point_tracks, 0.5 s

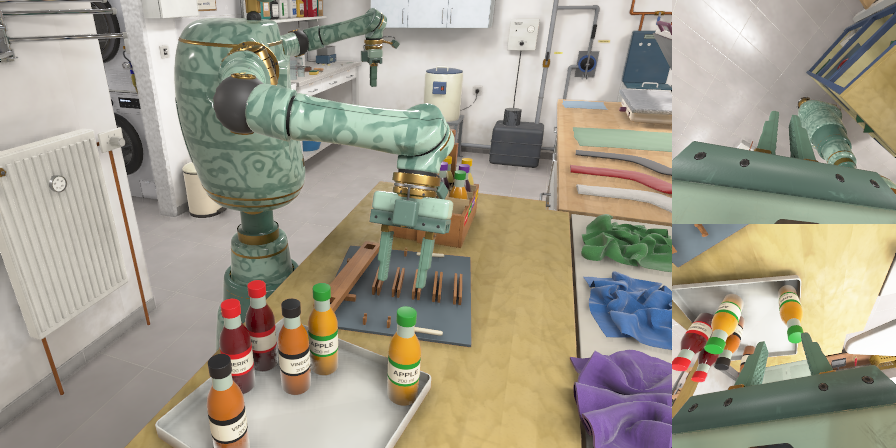R 99 77 720, -13 99 9, 92 16 -37, 47. L 138 -525 1790, 2 91 42, 9 42 -90, 16. Base. Camera 1440, -2 -91 -42
0: (412.8, 195.1, 0.709)
1: (379.6, 270.5, 0.732)
2: (423.2, 279.2, 0.707)
10: (372.6, 47.7, 1.739)
11: (373.0, 82.6, 1.773)
12: (371.5, 81.2, 1.806)
base: (0.000, 0.000, 0.000)

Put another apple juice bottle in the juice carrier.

0: (419.6, 209.2, 0.679)
1: (385.1, 287.8, 0.700)
2: (431.0, 297.3, 0.675)
10: (372.7, 47.7, 1.740)
11: (373.0, 82.7, 1.774)
12: (371.5, 81.2, 1.806)
